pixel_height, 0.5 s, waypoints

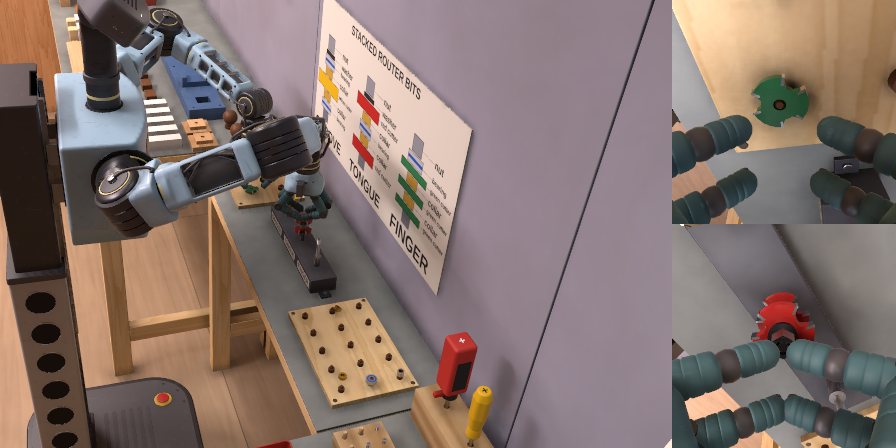R 7 941 1378, 0 100 0, 98 0 -20, 3, tips 19 -10 109, 19 9 109, -19 6 107, -19 -6 107. L -120 1007 1597, 3 99 -17, 98 0 19, 33, tips 19 25 109, 19 -25 110, -19 -24 109, -19 24 109. Base. Camera 1044, 5 57 82, 100 -9 0

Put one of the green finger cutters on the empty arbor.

R295216103500612501497t500505496i500491494m500495496r500505496 L253188037500500500501t500500500i500500500m500500500r500500500 B500500500
